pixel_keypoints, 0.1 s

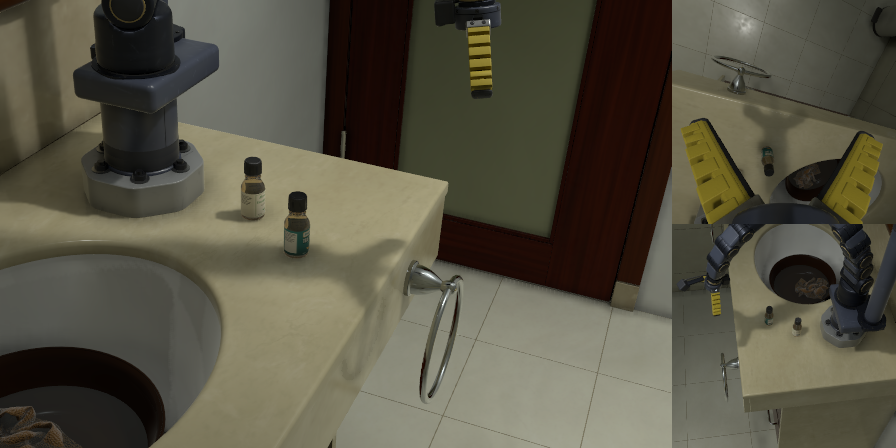R 162 -158 1017, 10 93 34, -13 35 -93, 84. Camera 618, 5 -86 -51

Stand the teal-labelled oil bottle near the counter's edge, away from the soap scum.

R613146501618289503629322507
